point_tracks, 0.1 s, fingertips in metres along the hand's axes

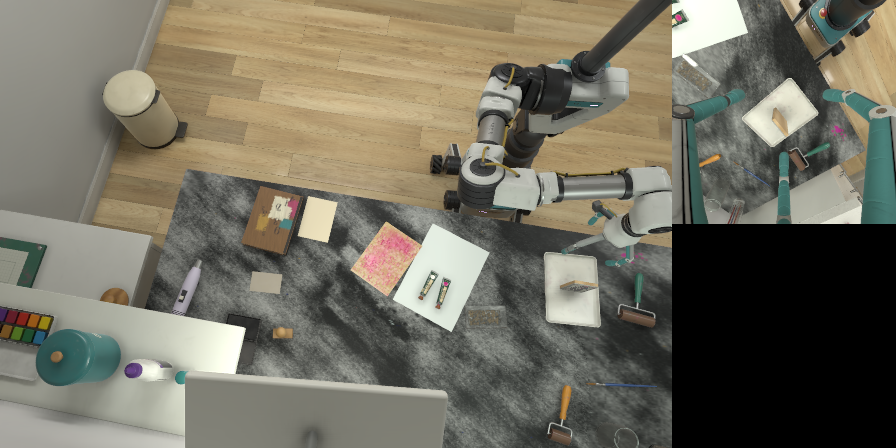R 692 58 1246, 2 27 96, 97 -25 4, 121, tips 0 -67 200, 58 33 200, -58 33 200. Base. Camera 1484, -1 -30 -96
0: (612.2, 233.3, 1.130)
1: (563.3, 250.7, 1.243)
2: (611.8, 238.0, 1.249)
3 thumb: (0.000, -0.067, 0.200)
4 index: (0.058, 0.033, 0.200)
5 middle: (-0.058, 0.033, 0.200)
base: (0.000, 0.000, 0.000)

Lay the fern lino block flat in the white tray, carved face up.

0: (612.4, 242.9, 1.147)
1: (568.7, 262.7, 1.256)
2: (607.7, 242.8, 1.268)
3 thumb: (0.000, -0.059, 0.199)
4 index: (0.048, 0.028, 0.199)
5 middle: (-0.048, 0.028, 0.199)
